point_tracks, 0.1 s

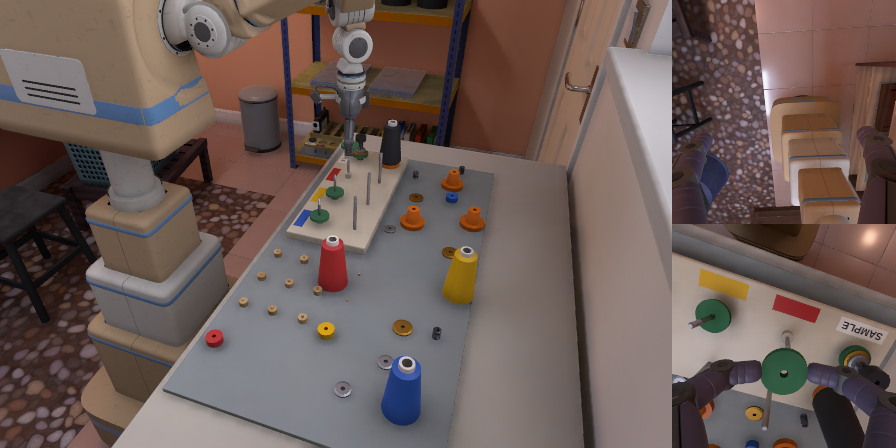R 31 -173 1084, -1 80 60, 7 -60 80, 34, tips 0 -25 130, 0 25 130. L -448 -516 1392, 0 80 60, 94 21 -28, 126, tips 0 75 146, 0 -74 147. Base. Camera 1480, 0 -80 -60
0: (349.7, 97.5, 1.012)
1: (347.9, 153.3, 1.062)
2: (349.0, 142.3, 1.105)
3: (0.000, -0.025, 0.130)
4: (0.000, 0.025, 0.130)
10: (174.8, 4.3, 1.320)
11: (204.4, 50.8, 1.371)
12: (162.5, 45.4, 1.412)
13: (0.000, 0.075, 0.146)
14: (0.000, -0.074, 0.147)
base: (0.000, 0.000, 0.000)

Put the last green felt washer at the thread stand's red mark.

0: (349.2, 100.2, 1.017)
1: (347.5, 155.2, 1.068)
2: (348.4, 144.9, 1.109)
4: (0.000, 0.023, 0.129)
10: (174.6, 4.2, 1.319)
11: (204.3, 50.8, 1.371)
12: (162.4, 45.4, 1.412)
base: (0.000, 0.000, 0.001)
